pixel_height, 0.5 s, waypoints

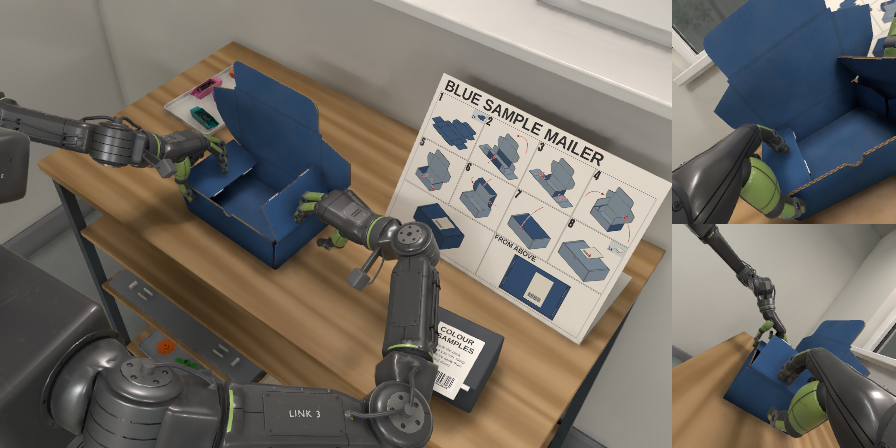R -43 916 838, -48 78 40, -59 -62 52, 40, tips 15 19 124, 24 73 125, 6 75 125, -10 40 66, -21 39 60. L -246 924 974, 23 97 10, -62 23 -75, 69, tips 15 -2 124, 24 -81 126, 8 -90 123, -10 -40 64, -21 -39 58. Base. Camera 999, 0 73 68, 100 0 0

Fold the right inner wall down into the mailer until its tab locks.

R292220067492500490502t500500500i500503501m500500500r500500500l500500500 L206182064497499502501t500499500i500493500m498503502r500500501l501500499 B500500500
